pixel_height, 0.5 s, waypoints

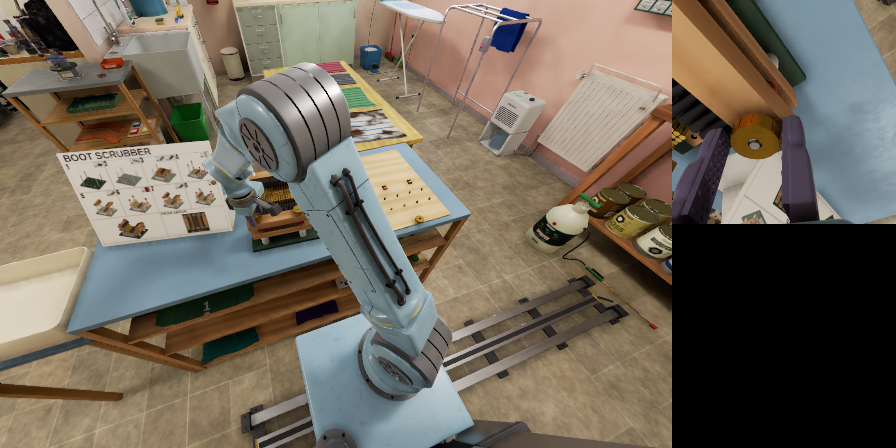R -236 520 422, 0 100 0, -14 0 -99, 39. Base. Head -19 52. Camera 665, 0 78 62, 100 0 0

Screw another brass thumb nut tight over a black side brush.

R257219145500417500500 B500500500
